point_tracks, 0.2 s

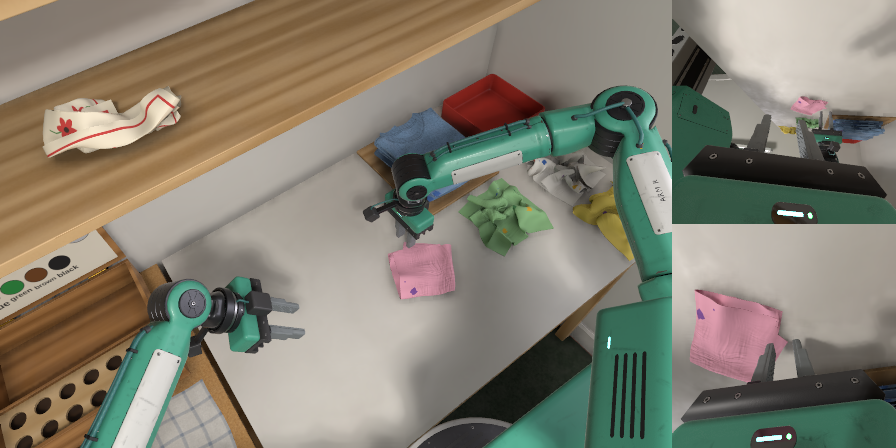R 161 30 1072, 6 58 81, -57 -65 51, 26. L -73 167 802, 73 24 64, -25 -78 58, 38. Base. Camera 938, -7 -58 -81
0: (408.2, 204.1, 0.975)
1: (411.3, 242.8, 1.061)
2: (398.4, 229.5, 1.084)
10: (232.0, 311.4, 0.725)
11: (289.2, 304.7, 0.819)
12: (295.9, 334.8, 0.785)
base: (0.000, 0.000, 0.000)

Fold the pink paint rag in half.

0: (408.0, 208.7, 0.988)
1: (410.9, 246.6, 1.073)
2: (398.1, 233.4, 1.097)
10: (232.2, 311.3, 0.725)
11: (289.3, 304.6, 0.819)
12: (296.1, 334.7, 0.785)
